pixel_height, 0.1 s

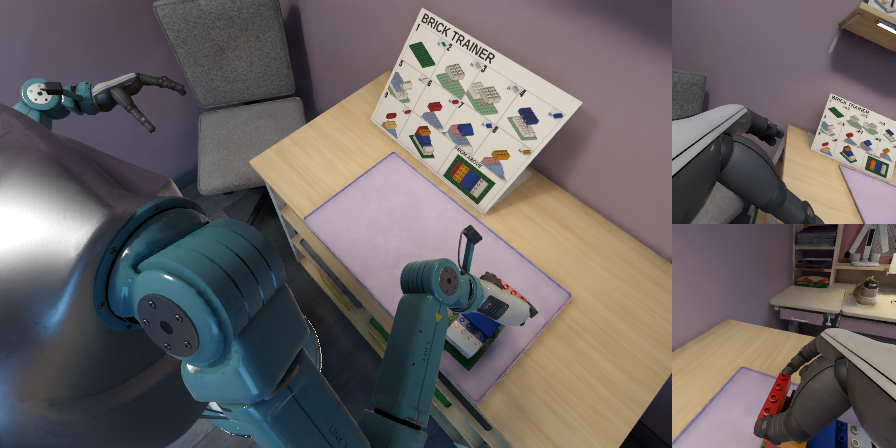R 288 631 185, 47 75 46, 70 0 -71, 38, tips 15 10 124, 14 82 125, 7 45 62. L -409 528 585, 85 41 -33, -39 7 -92, 96, tips 15 12 123, 21 -106 124, 4 -106 125. Base. Camera 748, -5 88 47, 100 5 0

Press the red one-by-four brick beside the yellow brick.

R509291117500501501485t502530495i504468493m500500500 L164106220500500500500 B500500500
